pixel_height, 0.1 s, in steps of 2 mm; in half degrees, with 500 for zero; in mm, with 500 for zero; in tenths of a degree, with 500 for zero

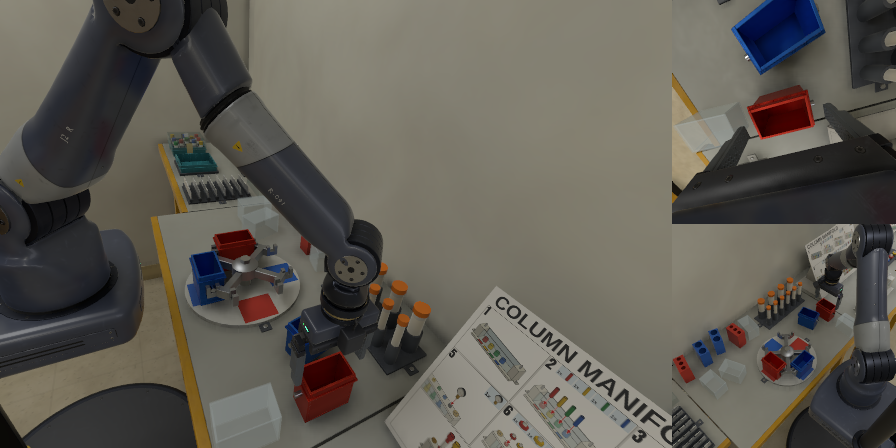R 58 462 348, -1 100 0, 87 0 50, 109. Base. Camera 1363, 7 50 86, 99 -15 0

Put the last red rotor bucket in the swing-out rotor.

R327364448 B500500500
